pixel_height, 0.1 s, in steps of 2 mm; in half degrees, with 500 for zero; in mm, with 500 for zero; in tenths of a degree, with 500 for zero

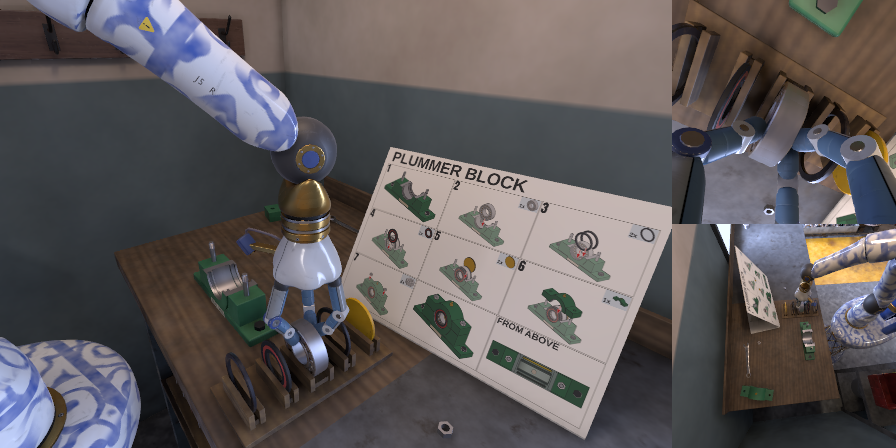R -36 362 417, 0 100 -1, 79 1 62, 17, tips 0 -25 146, 8 9 143, -9 9 143. Base. Camera 1292, 0 43 90, 100 -1 0

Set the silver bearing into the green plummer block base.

R307317474500500500483t500518492i494489495m505490496
